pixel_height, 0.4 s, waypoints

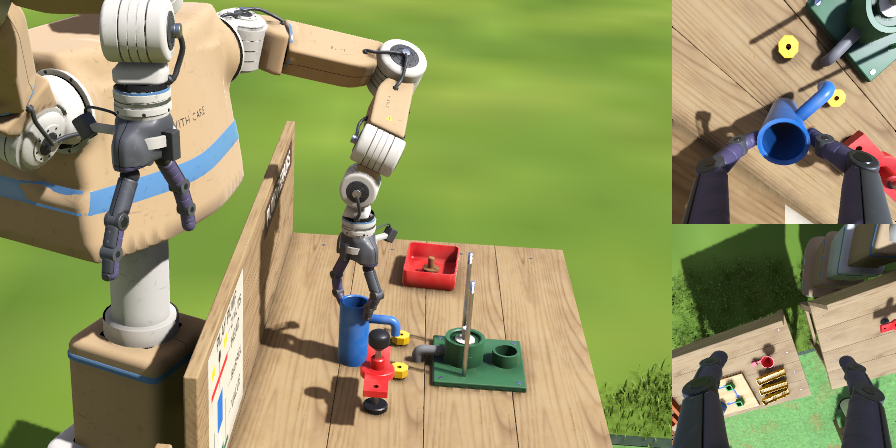R -185 506 1109, 3 100 -1, 44 0 90, 126, tips 0 -74 146, 0 74 147. L 66 923 1775, 0 100 1, 66 0 -76, 47, tips 0 32 145, 0 -32 146. Base. Camera 1034, 1 40 92, 100 -3 0

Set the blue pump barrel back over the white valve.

R150241528500500500500 L364285152500500500485t500478493i500535488 B500500500
